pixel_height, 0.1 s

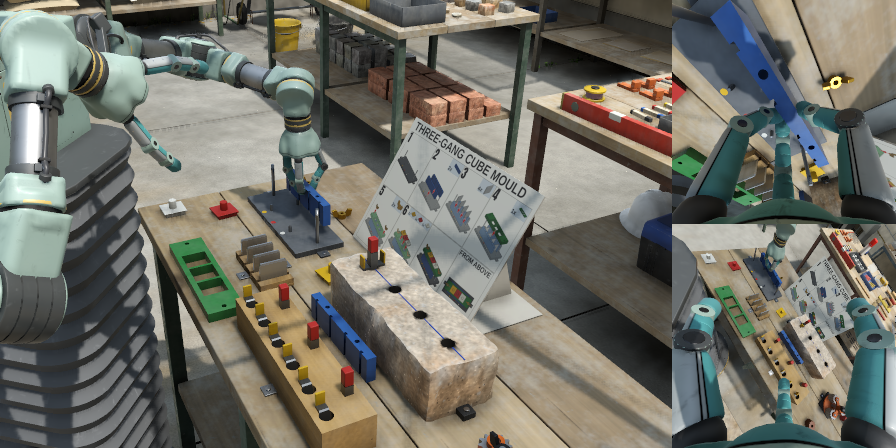R -244 364 980, 38 58 72, 89 -2 -46, 142, tips 0 -82 147, 71 41 147, -71 41 147. L -73 744 1509, 5 100 3, 90 -5 44, 9, tips 0 23 146, 5 -5 146, -5 -5 146. Base. Camera 831, 0 49 87, 100 0 0

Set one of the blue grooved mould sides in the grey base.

R162110467500500500500 L302187085500499500512t500476487i473518474m527518474
